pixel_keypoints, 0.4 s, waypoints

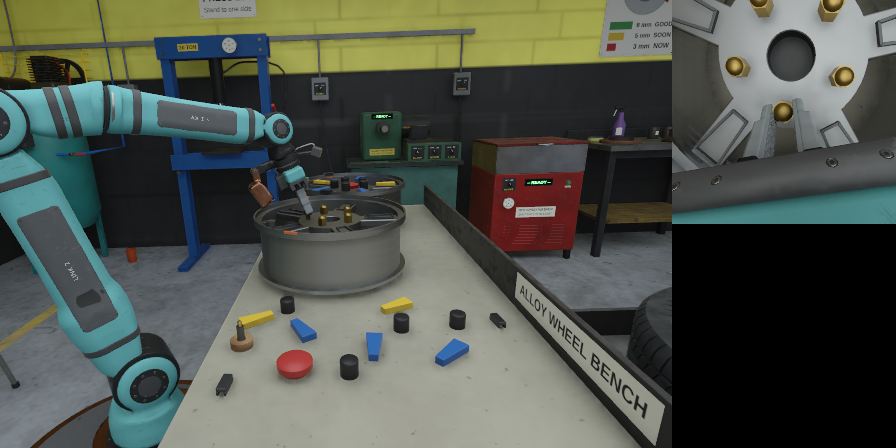R -80 -45 1081, 36 86 36, 30 26 -92, 20. Base. Camera 435, -3 -96 -28

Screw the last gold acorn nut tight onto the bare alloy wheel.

R453422503469479495471482512
